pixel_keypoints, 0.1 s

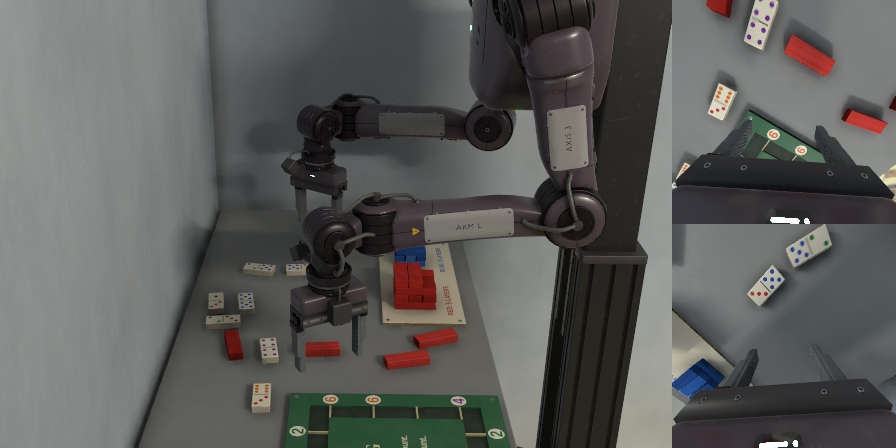R -35 -8 1808, 0 91 41, -83 -23 51, 75. L -11 205 1365, 0 91 41, 89 -19 42, 90. Base. Camera 813, 0 -91 -41

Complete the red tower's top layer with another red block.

R482412500 L485577538518667530453682545 B500500500
